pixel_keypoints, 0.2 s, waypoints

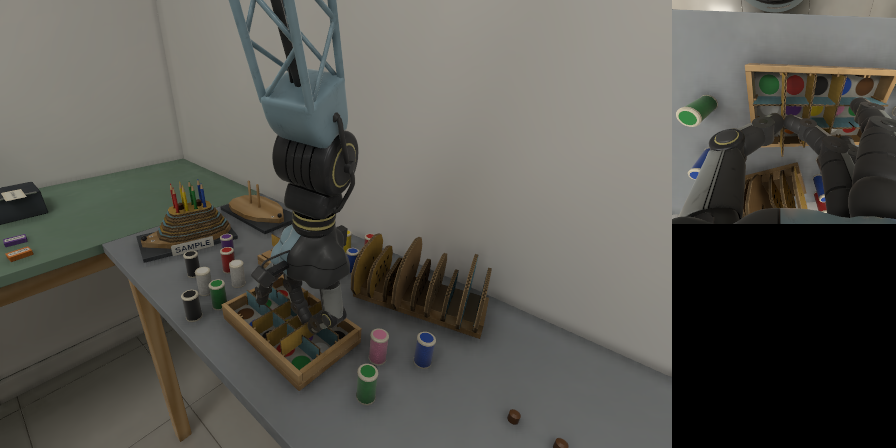R -42 154 584, -6 86 51, -70 -41 59, 0, tips 0 -12 175, 30 95 176, 0 9 178, -30 95 176. Base. Camera 477, 2 -89 -45

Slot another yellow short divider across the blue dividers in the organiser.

R476549504478642503469631502t500508497i500500500m500488494r500500500 B499500500
